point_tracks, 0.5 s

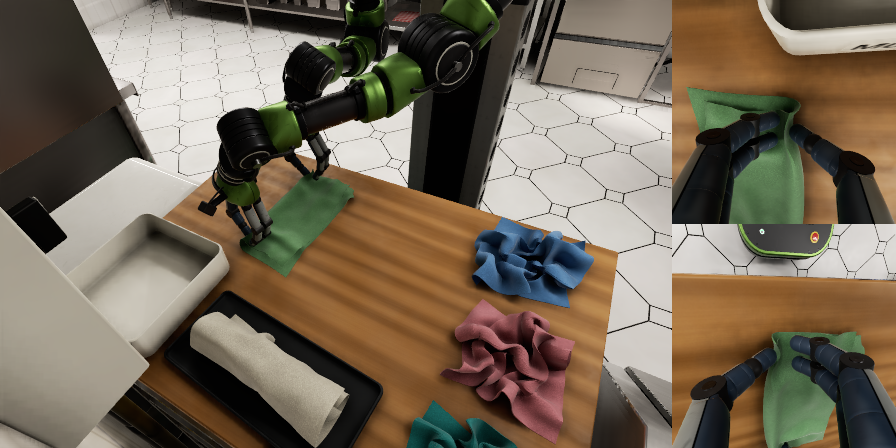R -56 -121 918, 24 81 54, 88 6 -48, 13, tips 0 -16 145, 12 14 146, -12 15 146. L -167 20 796, 12 77 62, -77 -32 55, 10, tips 0 14 145, 12 -13 146, -12 -13 146. Base. Camera 600, -7 -69 -72
0: (295.3, 121.0, 0.854)
1: (304.7, 170.3, 0.926)
2: (316.9, 170.2, 0.910)
3: (0.000, -0.016, 0.145)
4: (0.012, 0.014, 0.146)
5: (-0.012, 0.015, 0.146)
10: (234.8, 182.6, 0.721)
11: (246.6, 230.4, 0.804)
12: (256.4, 235.3, 0.788)
13: (0.000, 0.014, 0.145)
14: (0.012, -0.013, 0.146)
15: (-0.012, -0.013, 0.146)
base: (0.000, 0.000, 0.000)

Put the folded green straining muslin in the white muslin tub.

0: (293.2, 118.9, 0.852)
1: (301.0, 168.5, 0.927)
2: (316.8, 168.3, 0.906)
3: (0.000, -0.020, 0.146)
4: (0.012, 0.020, 0.147)
5: (-0.012, 0.020, 0.147)
10: (232.6, 179.8, 0.719)
11: (242.4, 226.9, 0.806)
12: (256.7, 234.1, 0.782)
13: (0.000, 0.021, 0.146)
14: (0.012, -0.020, 0.147)
15: (-0.012, -0.020, 0.147)
